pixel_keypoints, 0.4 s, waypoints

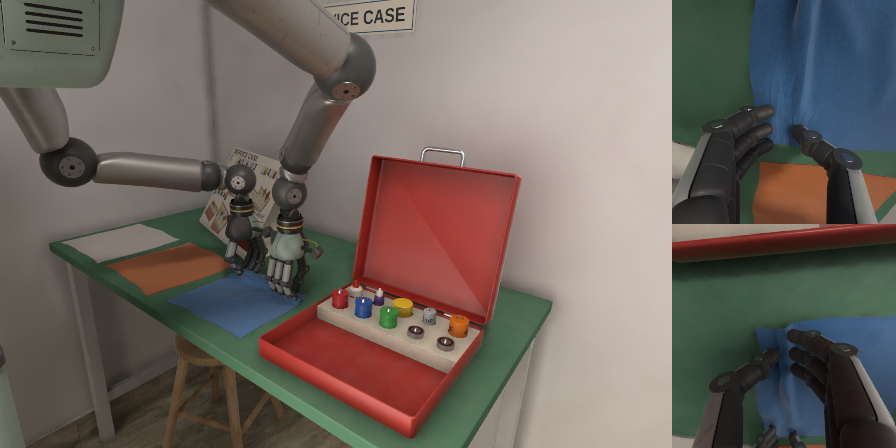R -105 153 981, -2 95 31, -60 24 -76, 10, tips 0 -14 144, 23 13 146, 0 13 146, -23 14 146. L -238 113 1091, -2 95 32, -61 24 -76, 21, tips 0 17 144, 23 -19 146, 0 -21 146, -23 -19 146. Base. Camera 481, 2 -95 -31

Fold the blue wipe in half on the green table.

R449517480465579510433603450t500458501i500541501m500538501r500538501 L398492478385569454417549503t500538500i500465500m500467500r500465500 B500500500
